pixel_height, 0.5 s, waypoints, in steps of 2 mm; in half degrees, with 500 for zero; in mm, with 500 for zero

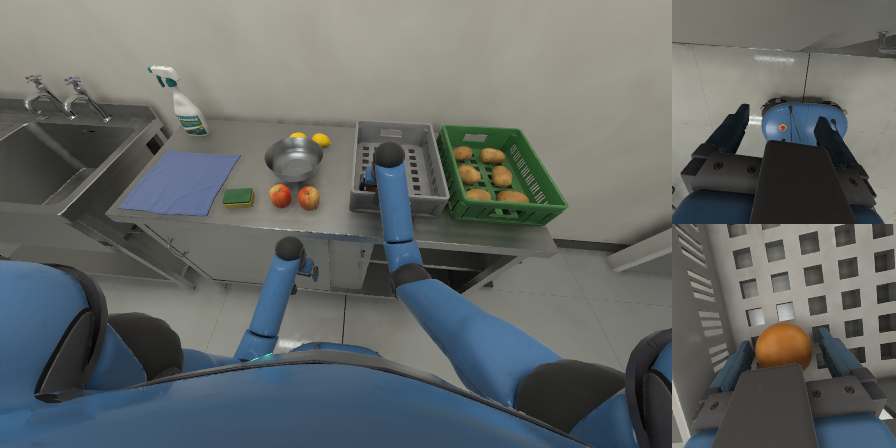R 142 579 546, 4 93 37, 100 0 -10, 94. L -123 769 308, 2 100 9, 98 0 -22, 94. Camera 1519, 0 82 57, 100 0 0

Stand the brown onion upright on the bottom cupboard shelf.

R376189468500500500460 L301273375
